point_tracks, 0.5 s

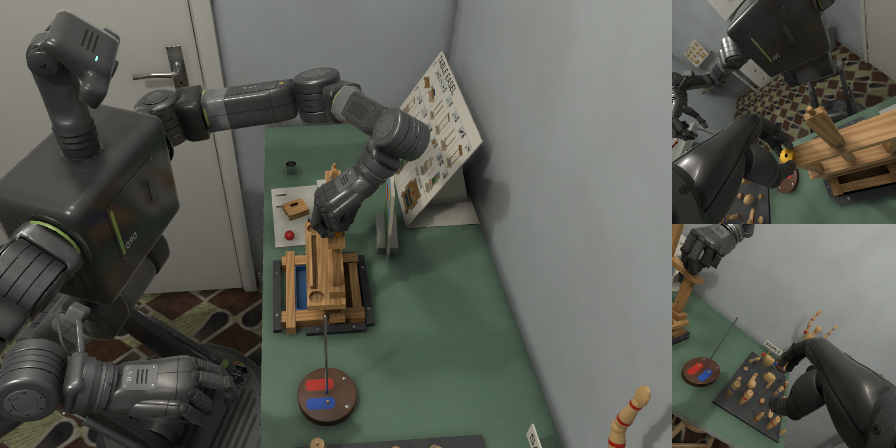R -175 242 765, 42 60 68, 89 -40 -20, 46, tips 15 16 124, 24 77 125, 6 77 125, -10 40 66, -21 39 59. L 2 5 1028, 1 71 70, 97 -19 17, 13, tips 16 -33 124, 25 -62 125, 4 -61 125, -10 -43 56, -22 -42 51. Base. Camera 1021, 0 -71 -71
0: (149.4, 363.1, 0.684)
1: (185.9, 408.8, 0.772)
2: (227.1, 392.5, 0.759)
3: (0.015, 0.016, 0.124)
4: (0.024, 0.077, 0.125)
5: (0.006, 0.077, 0.125)
6: (-0.010, 0.040, 0.066)
7: (-0.021, 0.039, 0.059)
10: (335.3, 175.2, 0.944)
11: (344.8, 223.9, 1.031)
12: (327.2, 227.3, 1.025)
13: (0.016, -0.033, 0.124)
14: (0.025, -0.062, 0.125)
15: (0.004, -0.061, 0.125)
16: (-0.010, -0.043, 0.056)
17: (-0.022, -0.042, 0.051)
base: (0.000, 0.000, 0.000)

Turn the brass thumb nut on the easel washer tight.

0: (149.4, 363.2, 0.684)
1: (186.0, 408.8, 0.772)
2: (226.9, 392.6, 0.759)
10: (335.4, 175.2, 0.944)
11: (341.6, 225.0, 1.029)
12: (330.5, 226.2, 1.027)
13: (0.010, -0.063, 0.110)
14: (0.022, -0.048, 0.120)
15: (0.005, -0.044, 0.116)
16: (-0.010, -0.043, 0.055)
